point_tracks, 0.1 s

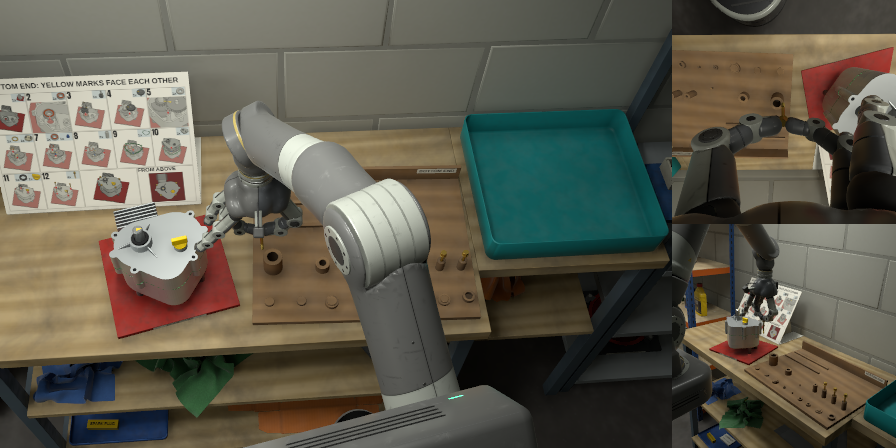R -140 14 1429, -5 55 83, -100 0 -5, 4, tips 0 -15 158, 30 107 171, 0 12 160, -30 96 176. Base. Camera 1441, 4 -54 -84
0: (256.9, 192.8, 1.329)
1: (265.8, 230.6, 1.429)
2: (252.9, 230.6, 1.428)
3: (0.000, -0.015, 0.158)
4: (0.030, 0.107, 0.171)
5: (0.000, 0.012, 0.160)
6: (-0.030, 0.096, 0.176)
base: (0.000, 0.000, 0.000)

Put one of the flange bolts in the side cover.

0: (222.5, 195.8, 1.318)
1: (232.4, 232.9, 1.419)
2: (221.5, 234.9, 1.416)
3: (0.000, -0.010, 0.155)
5: (0.000, 0.004, 0.156)
6: (-0.030, 0.095, 0.176)
